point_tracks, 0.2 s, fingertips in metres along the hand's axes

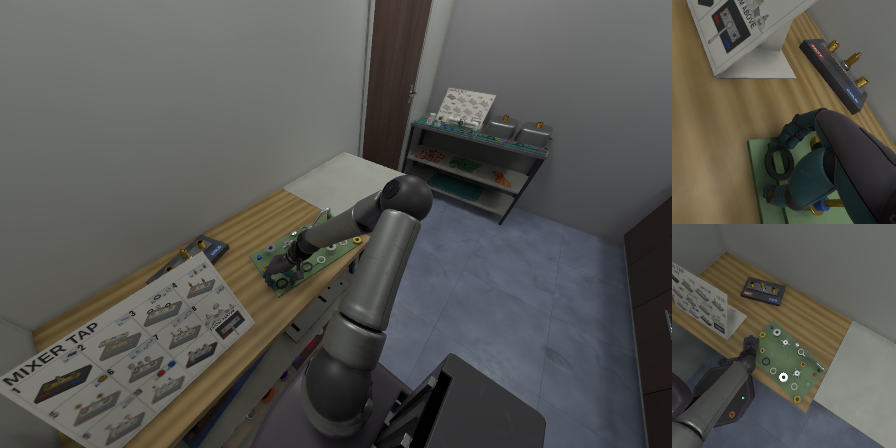R -197 213 843, -2 73 68, -100 -1 -2, 54, tips 15 12 125, 24 81 125, 6 81 125, -10 40 67, -22 39 60. Base. Camera 756, 0 -73 -68
0: (275.8, 261.2, 0.761)
1: (291.2, 281.7, 0.843)
2: (270.6, 281.6, 0.842)
3 thumb: (0.015, 0.012, 0.125)
4 index: (0.024, 0.081, 0.125)
5 middle: (0.006, 0.081, 0.125)
6 ring: (-0.010, 0.040, 0.067)
7 little: (-0.022, 0.039, 0.060)
base: (0.000, 0.000, 0.000)

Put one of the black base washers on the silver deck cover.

0: (275.8, 261.2, 0.762)
1: (290.0, 281.6, 0.844)
2: (272.0, 281.5, 0.843)
3 thumb: (0.015, 0.017, 0.125)
4 index: (0.024, 0.076, 0.125)
5 middle: (0.006, 0.076, 0.125)
7 little: (-0.021, 0.039, 0.059)
